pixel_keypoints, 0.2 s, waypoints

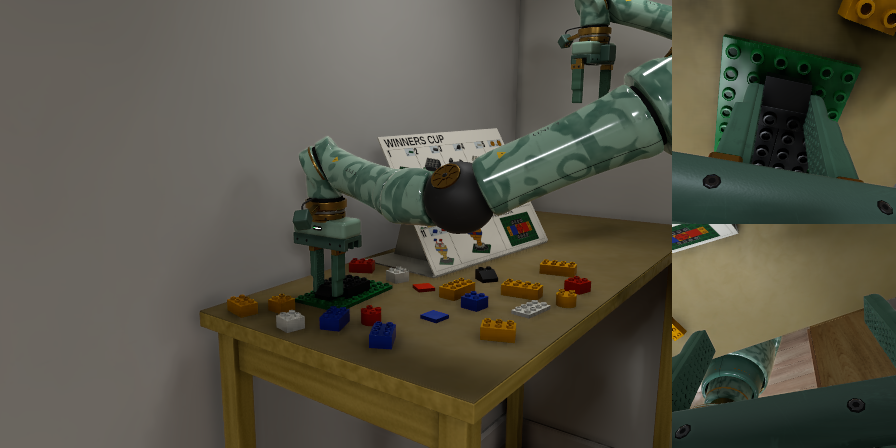R 583 -290 1399, 2 98 19, 76 -14 63, 110. L -13 107 1042, 2 98 20, -78 -11 61, 30. Base. Camera 1134, -2 -98 -19

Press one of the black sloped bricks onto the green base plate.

R754229500 L489498502482598498501604503
